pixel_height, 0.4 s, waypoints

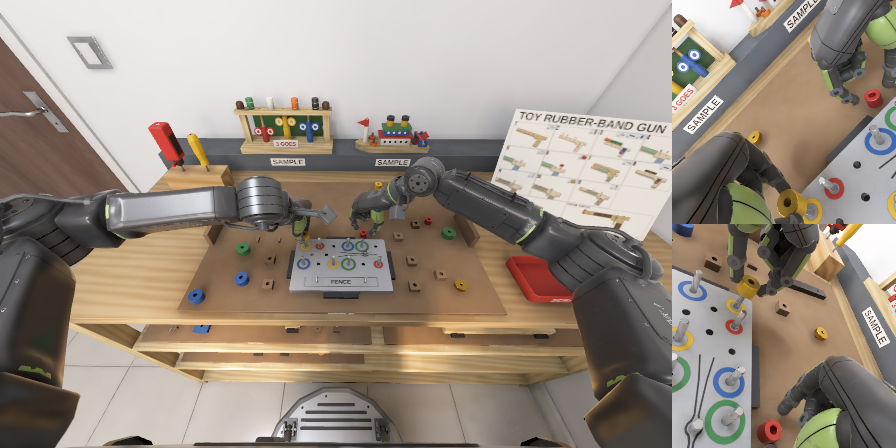R 78 453 417, 0 100 1, -88 0 47, 17, tips 15 25 124, 15 70 126, 6 44 74, -10 40 66, -21 39 60. L -82 421 369, -1 100 1, -21 1 -98, 8, tips 15 -32 124, 15 -65 125, 6 -45 63, -10 -43 56, -22 -42 51. Base. Head 0 46. Camera 493, 0 72 69, 100 0 0

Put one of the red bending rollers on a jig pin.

R363231029500500500499t500500500i500500500m500500500r500500500l500500500 L303234069500500500492t504469486i506530486m500501501r500500500l500500500 B500500500
